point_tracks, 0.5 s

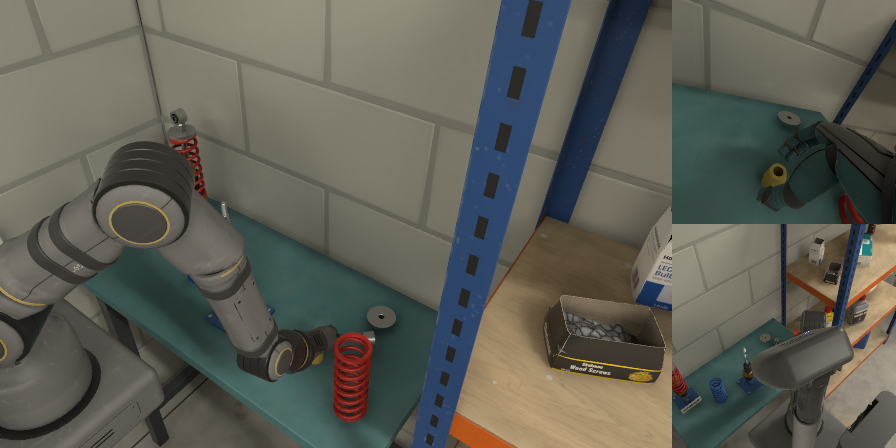R -38 223 932, -15 42 89, 91 -29 29, 46, tips 13 10 105, 17 68 106, 3 69 105. Base. Camera 785, 1 -79 -62
0: (322.5, 330.1, 0.825)
1: (297.2, 352.0, 0.923)
2: (330.5, 339.1, 0.942)
3: (0.013, 0.010, 0.105)
4: (0.017, 0.068, 0.106)
5: (0.003, 0.069, 0.105)
base: (0.000, 0.000, 0.000)

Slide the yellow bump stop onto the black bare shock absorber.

0: (322.5, 337.4, 0.836)
1: (299.3, 357.6, 0.935)
2: (328.9, 346.0, 0.952)
3: (0.013, 0.015, 0.105)
4: (0.017, 0.063, 0.106)
5: (0.003, 0.063, 0.105)
